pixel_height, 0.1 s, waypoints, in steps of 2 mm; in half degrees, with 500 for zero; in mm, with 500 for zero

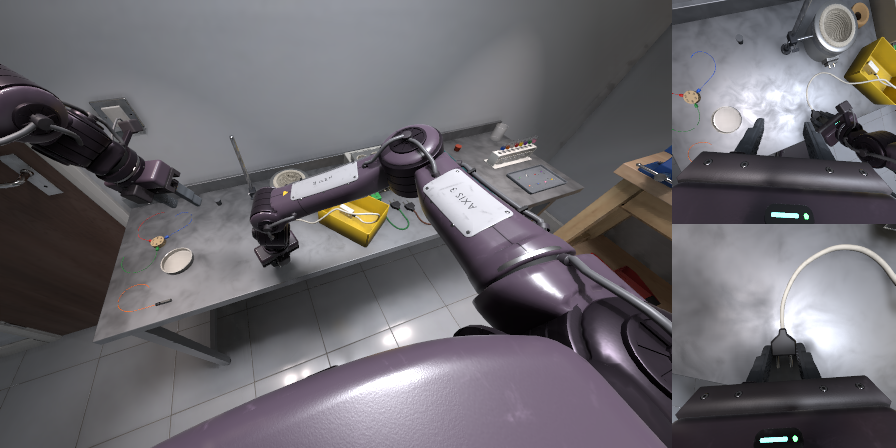R -174 618 352, -14 97 20, 81 0 59, 34. L -354 376 367, 19 94 29, 98 -17 -7, 56. Camera 1453, 0 78 62, 100 0 0

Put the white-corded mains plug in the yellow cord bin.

R277243461500500500490 L182200538500500500500
